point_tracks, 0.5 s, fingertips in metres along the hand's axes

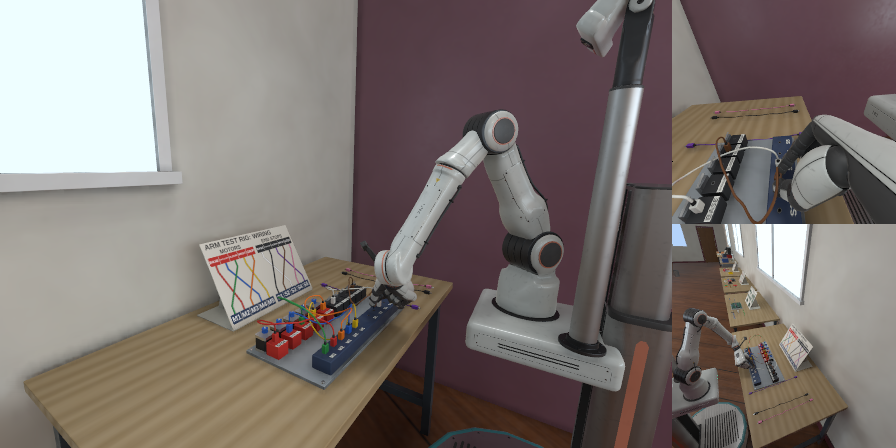R 135 251 1052, -40 67 62, 77 -11 62, 0, tips 18 51 176, 23 79 178, 9 64 89, -14 62 79, -31 60 72. Base. Camera 533, 2 -98 -19
0: (394.6, 278.2, 0.978)
1: (373.6, 299.4, 1.046)
2: (377.8, 297.8, 1.058)
3 thumb: (0.018, 0.051, 0.176)
4 index: (0.023, 0.079, 0.178)
5 middle: (0.009, 0.064, 0.089)
6 ring: (-0.014, 0.062, 0.079)
7 little: (-0.031, 0.060, 0.072)
base: (0.000, 0.000, 0.000)

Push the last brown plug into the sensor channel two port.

0: (394.5, 277.9, 0.979)
1: (373.6, 299.1, 1.047)
2: (377.8, 297.5, 1.060)
3 thumb: (0.021, 0.063, 0.173)
4 index: (0.024, 0.068, 0.174)
6 ring: (-0.015, 0.062, 0.079)
7 little: (-0.030, 0.059, 0.073)
